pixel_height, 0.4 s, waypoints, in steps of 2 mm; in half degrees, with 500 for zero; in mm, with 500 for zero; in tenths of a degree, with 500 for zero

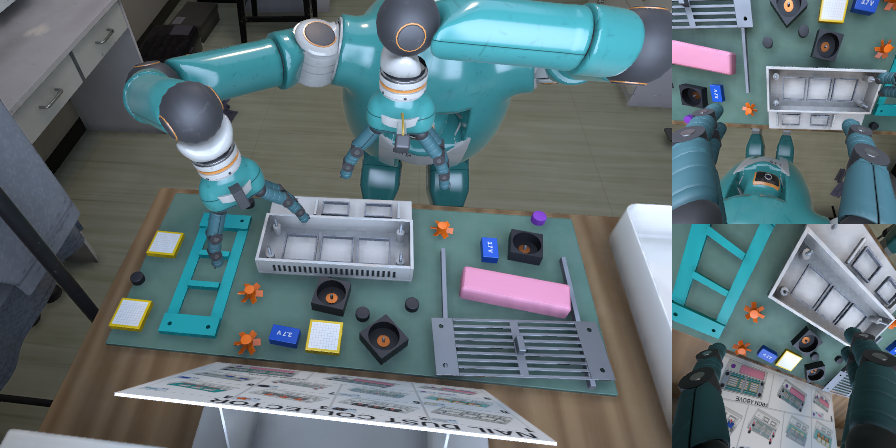R -138 565 466, 18 98 1, 85 -16 51, 126, tips 0 -75 146, 12 74 147, -12 74 147. L 74 499 526, 0 100 0, -99 0 11, 126, tips 0 75 145, 12 -74 147, -12 -74 147. Base. Camera 1519, -3 76 65, 100 3 0

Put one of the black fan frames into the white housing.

R297227486496451522500 L394172510500500500500 B500500500
